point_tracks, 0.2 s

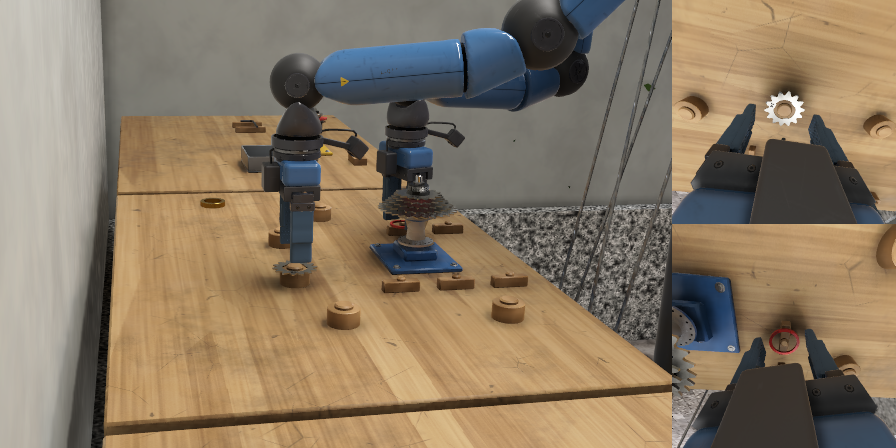R 110 -11 1510, -3 96 27, -47 -25 85, 58. L -56 28 1253, -3 96 28, -21 -28 94, 78. Base. Camera 430, 3 -96 -27
0: (404.7, 145.3, 1.477)
1: (414.0, 222.2, 1.477)
2: (389.1, 210.6, 1.543)
10: (295.9, 157.9, 1.220)
11: (288.6, 232.8, 1.298)
12: (300.3, 253.8, 1.207)
base: (0.000, 0.000, 0.000)

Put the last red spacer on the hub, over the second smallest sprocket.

0: (405.0, 146.3, 1.478)
1: (414.3, 223.2, 1.477)
2: (389.4, 211.5, 1.544)
10: (296.0, 157.9, 1.219)
11: (288.6, 232.9, 1.298)
12: (300.4, 253.9, 1.207)
